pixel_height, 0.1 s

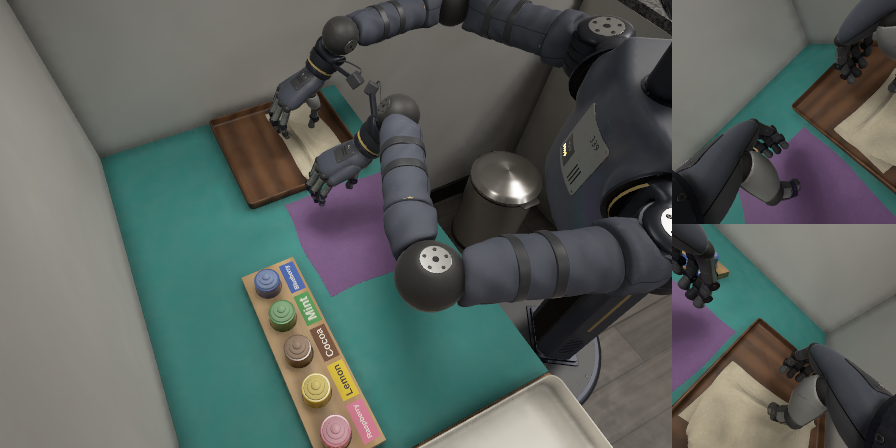R -81 745 785, -3 100 4, -89 -1 -46, 47, tips 15 16 124, 21 78 126, 4 78 125, -13 78 121, -28 80 110. L 0 745 614, -2 100 5, 98 1 21, 47, tips 15 -16 124, 21 -78 125, 4 -78 126, -13 -79 122, -27 -81 110. Base. Camera 837, 0 82 57, 100 0 0

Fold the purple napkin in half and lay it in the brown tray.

R311140092498496499507t500497500i500503500m500503500r500503500l500503500 L347202092498499499507t500503500i500497500m500497500r500497500l500496500 B500500500
